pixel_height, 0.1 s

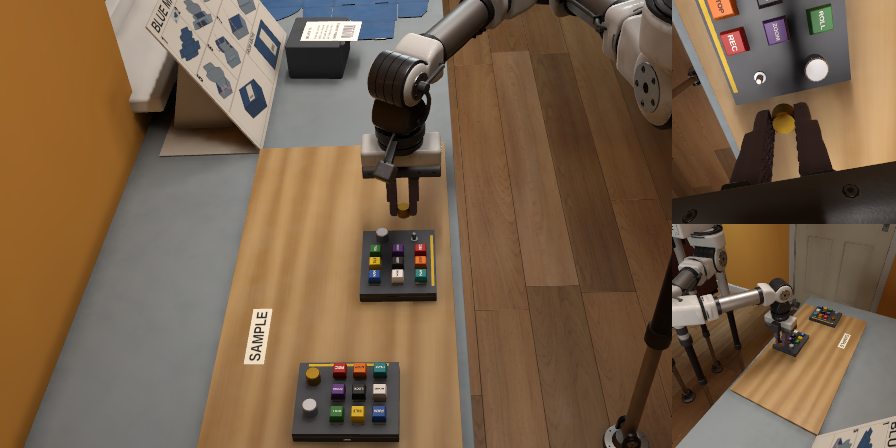R 28 810 920, 0 100 0, -100 0 7, 18. Base. Camera 885, -6 67 74, 100 9 0

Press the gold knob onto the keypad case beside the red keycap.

R412219070499500500482 B500500500
